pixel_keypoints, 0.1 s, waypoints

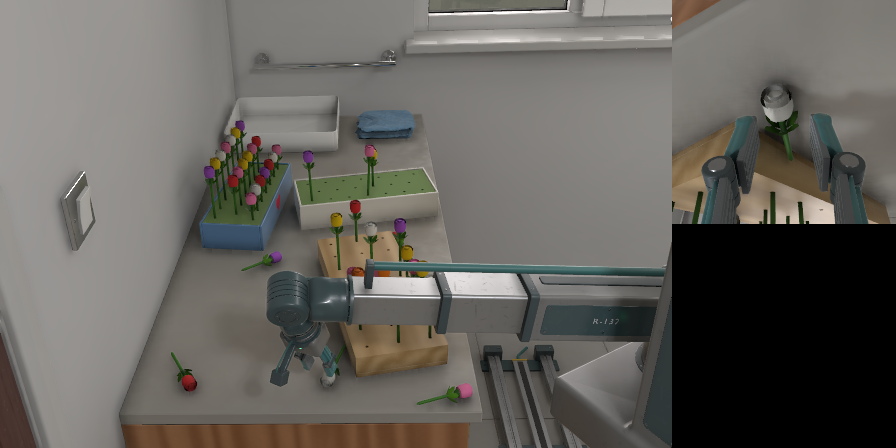R -32 262 1404, 21 61 76, -90 -19 40, 35. Base. Camera 983, -3 -87 -49

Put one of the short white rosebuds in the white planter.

R467660501495715501469704501
